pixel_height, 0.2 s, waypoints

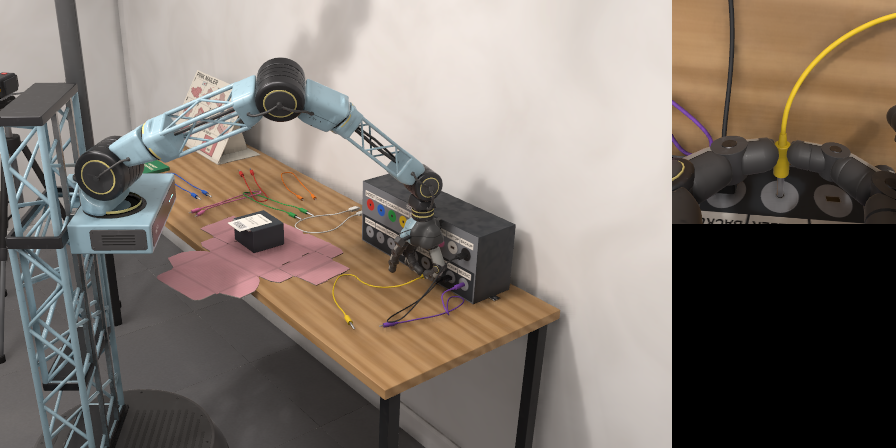R 241 1065 1965, 6 100 2, -61 2 79, 6, tips 0 -17 158, 30 94 176, 0 13 161, -30 95 176. Base. Camera 1112, 0 42 91, 100 0 0

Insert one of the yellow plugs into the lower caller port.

R424273047500500500494t500507495i500500500m500489494r500499500 B500500500
